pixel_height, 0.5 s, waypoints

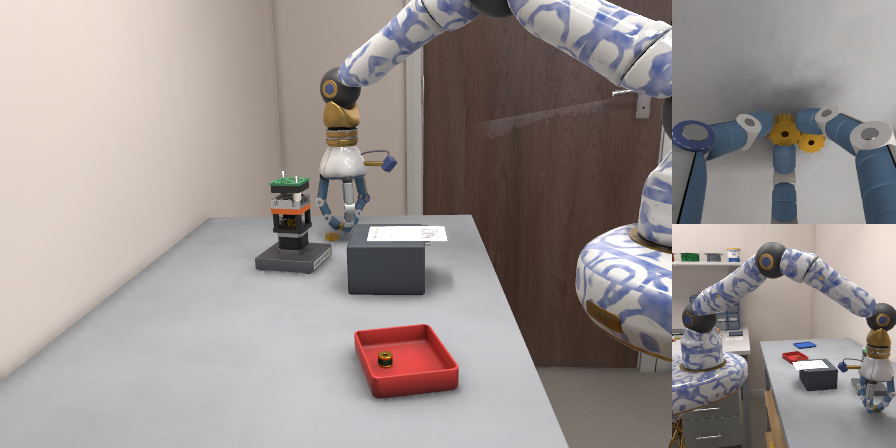R 6 292 1086, 0 100 -1, -77 -1 -64, 19, tips 0 -17 146, 16 9 146, -15 9 146. Base. Camera 322, -1 26 97, 100 4 0

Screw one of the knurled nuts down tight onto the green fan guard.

R340165140500442501485t500510496i487492493m514492492 B500500500
